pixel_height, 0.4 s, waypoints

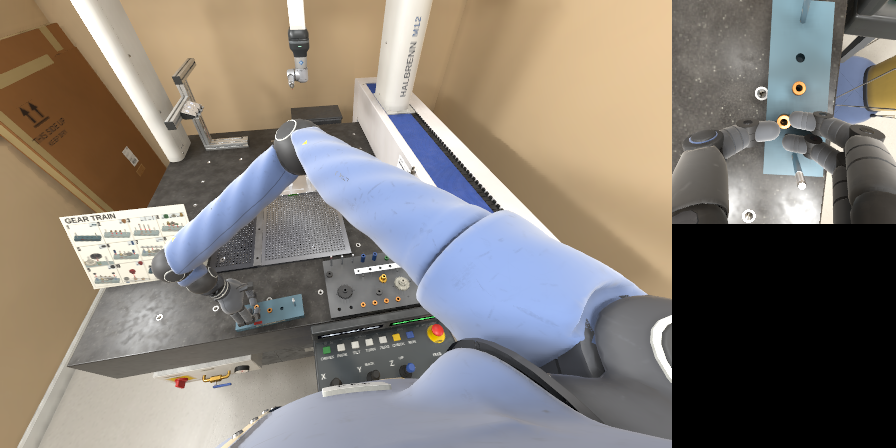R -294 848 335, 30 95 7, 22 1 -98, 6, tips 0 -16 159, 15 15 161, -15 9 159. Base. Camera 873, 0 75 66, 100 0 0

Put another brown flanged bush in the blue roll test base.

R254307026500500500494t500503498i500495498m500500500 B500500499
